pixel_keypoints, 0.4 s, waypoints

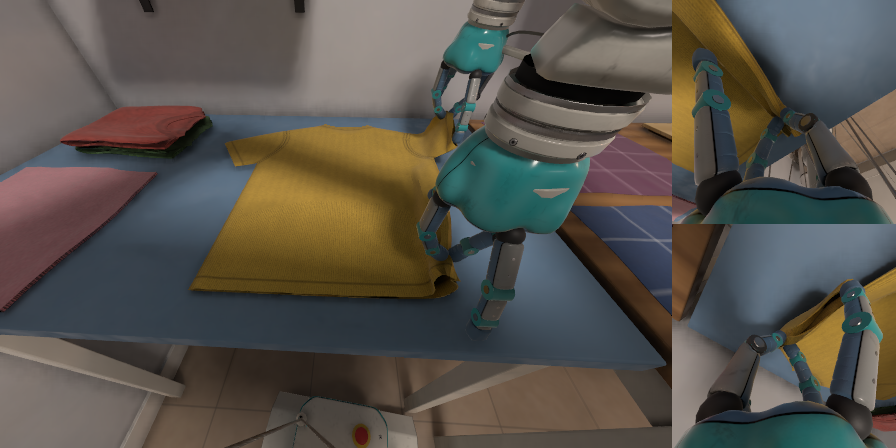R 206 -206 413, -3 57 82, -100 -7 1, 0, tips 0 -6 124, 76 0 122, 0 7 123, -75 0 122. L 120 28 231, 0 64 77, 100 4 -4, 0, tips 0 4 125, 84 0 118, 0 -9 123, -75 0 122. Base. Head 9 46. Camera 1029, 0 -70 -72

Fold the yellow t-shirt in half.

R646203494615330495601329495t500527480i500500499m500466472r500500499 L688379496t500473479i500500500m500533473r500500500 B500500500
